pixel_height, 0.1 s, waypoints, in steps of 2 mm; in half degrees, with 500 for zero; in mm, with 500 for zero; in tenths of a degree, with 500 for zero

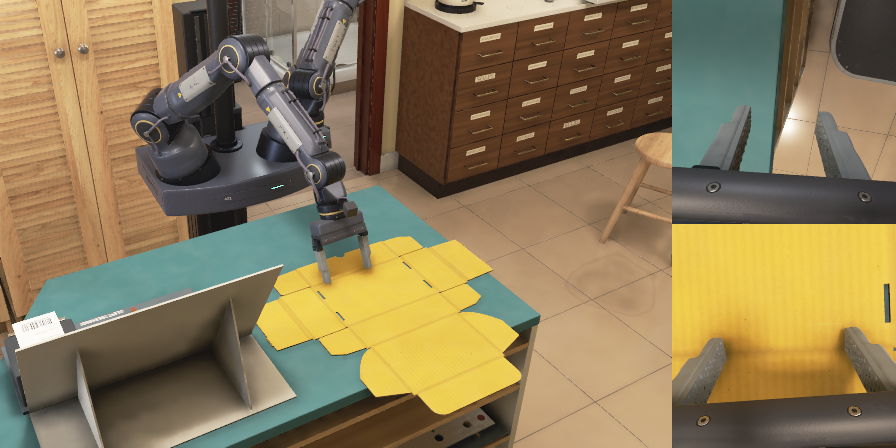R 40 986 1345, 23 91 -35, -84 0 -54, 94. L -38 931 1675, 9 98 -15, -50 17 85, 51. Base. Camera 1884, 1 54 84, 100 -2 0

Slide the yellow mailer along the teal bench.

R340268444501501501501 L314171477501500500500 B500500500
